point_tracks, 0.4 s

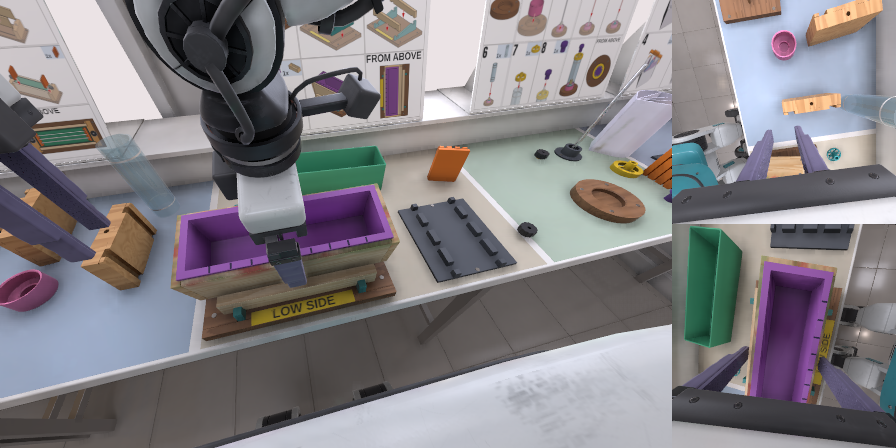R -68 14 342, -4 47 88, 23 87 -45, 128. L -316 14 295, 0 64 77, -23 -75 63, 40. Base. Head -13 50. Camera 378, 0 -64 -77
0: (272.9, 181.7, 0.236)
1: (282.1, 192.1, 0.375)
2: (296.4, 282.3, 0.309)
10: (-29.1, 150.8, 0.203)
11: (94.2, 217.1, 0.314)
12: (73.3, 254.2, 0.276)
base: (0.000, 0.000, 0.000)
head: (-0.227, 0.873)

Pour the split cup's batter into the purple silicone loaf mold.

0: (270.0, 170.1, 0.221)
1: (280.8, 185.4, 0.360)
2: (295.5, 278.7, 0.294)
10: (-29.0, 150.6, 0.203)
11: (94.2, 217.0, 0.314)
12: (73.2, 254.1, 0.276)
head: (-0.224, 0.872)
